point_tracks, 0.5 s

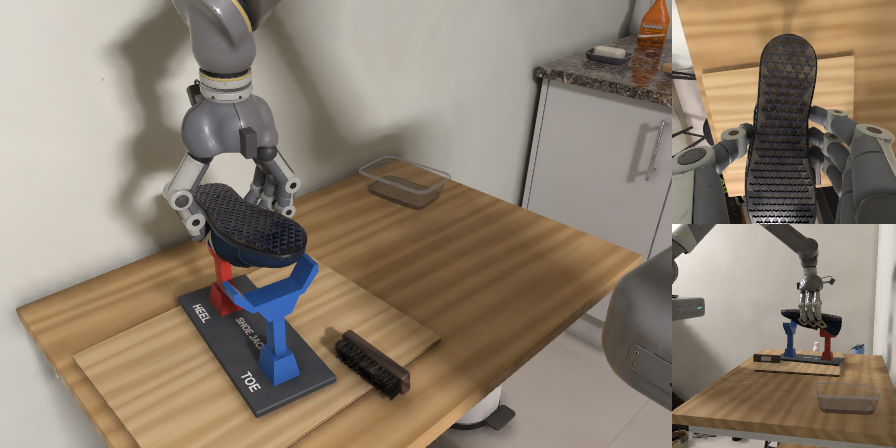R -138 -12 798, -6 81 59, 84 -27 46, 67, tips 0 -50 176, 30 38 178, 0 40 178, -30 48 178. Base. Camera 588, -1 -87 -49
0: (227.8, 133.9, 0.727)
1: (201.0, 223.1, 0.778)
2: (261.1, 205.8, 0.818)
3: (0.000, -0.050, 0.176)
4: (0.030, 0.038, 0.178)
5: (0.000, 0.040, 0.178)
6: (-0.030, 0.048, 0.178)
base: (0.000, 0.000, 0.000)

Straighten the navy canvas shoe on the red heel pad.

0: (233.2, 146.2, 0.724)
1: (208.9, 229.8, 0.783)
2: (258.4, 215.2, 0.816)
3: (0.000, -0.023, 0.171)
4: (0.030, 0.024, 0.175)
5: (0.000, 0.026, 0.176)
6: (-0.030, 0.033, 0.177)
